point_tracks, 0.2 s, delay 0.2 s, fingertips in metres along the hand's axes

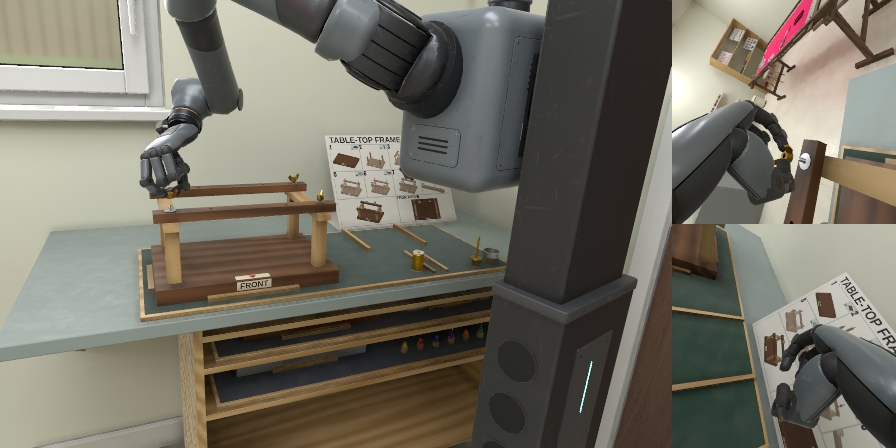R 239 -128 1379, -4 96 29, -95 -13 30, 7, tips 17 30 108, 25 63 109, 6 44 75, -13 40 66. L -302 -50 863, 19 98 5, 36 -12 93, 2, tips 16 -31 108, 25 -56 109, 6 -44 65, -13 -42 58. Base. Camera 432, 4 -96 -29
0: (420.4, 137.9, 1.344)
1: (421.2, 179.8, 1.375)
2: (412.1, 178.8, 1.383)
3 thumb: (0.017, 0.030, 0.108)
4 index: (0.025, 0.063, 0.109)
5 middle: (0.006, 0.044, 0.075)
6 ring: (-0.013, 0.040, 0.066)
10: (156.0, 130.9, 0.857)
11: (174.0, 195.4, 0.873)
12: (165.7, 196.2, 0.852)
13 thumb: (0.016, -0.031, 0.108)
14 index: (0.025, -0.056, 0.109)
15 middle: (0.006, -0.044, 0.065)
16 ring: (-0.013, -0.042, 0.058)
base: (0.000, 0.000, 0.000)

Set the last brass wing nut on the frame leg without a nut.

0: (420.7, 138.1, 1.345)
1: (421.5, 179.9, 1.375)
2: (412.4, 179.0, 1.383)
5 middle: (0.006, 0.044, 0.074)
6 ring: (-0.013, 0.040, 0.067)
10: (155.4, 131.8, 0.856)
11: (172.9, 196.5, 0.872)
12: (165.5, 197.2, 0.853)
13 thumb: (0.018, -0.034, 0.107)
14 index: (0.025, -0.053, 0.107)
15 middle: (0.006, -0.044, 0.067)
16 ring: (-0.013, -0.042, 0.059)
